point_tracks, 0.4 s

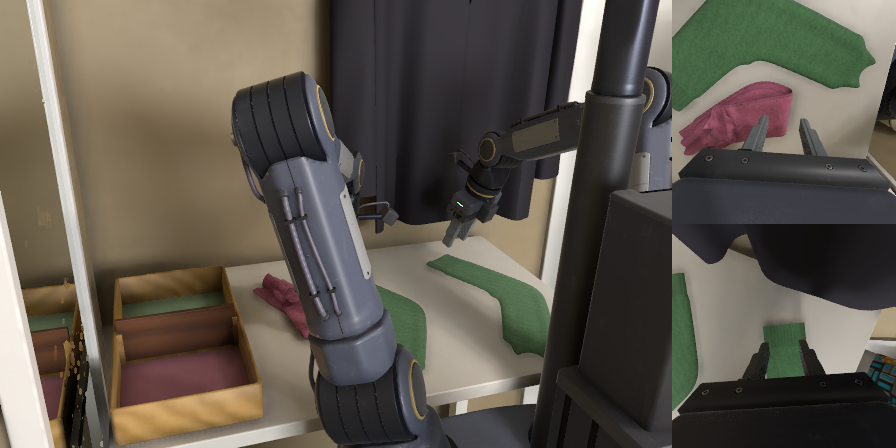R 253 27 1288, -27 75 60, 71 -26 65, 42. L 0 125 1027, -1 92 38, 13 38 -92, 44. Base. Camera 580, 1 -93 -38
0: (478.4, 191.4, 1.216)
1: (446.1, 240.0, 1.268)
2: (463.3, 232.1, 1.308)
10: (335.5, 231.9, 0.981)
11: (337.3, 307.1, 0.997)
12: (332.2, 288.3, 1.056)
base: (0.000, 0.000, 0.000)

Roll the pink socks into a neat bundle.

0: (478.4, 191.4, 1.216)
1: (446.1, 240.0, 1.268)
2: (463.3, 232.0, 1.308)
10: (330.6, 251.0, 0.999)
11: (331.7, 324.9, 1.014)
12: (328.9, 305.6, 1.073)
